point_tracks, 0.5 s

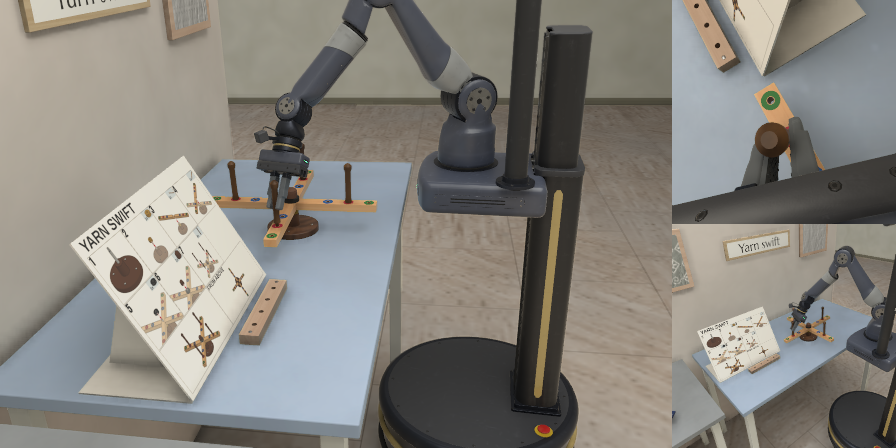R -140 -46 1500, -18 98 -9, -91 -13 39, 13. Base. Camera 670, -4 -92 -39
0: (284.4, 152.5, 1.511)
1: (280.6, 203.8, 1.493)
2: (268.2, 202.1, 1.506)
base: (0.000, 0.000, 0.000)

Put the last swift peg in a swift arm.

0: (284.6, 155.8, 1.514)
1: (280.0, 206.9, 1.497)
2: (269.5, 205.4, 1.508)
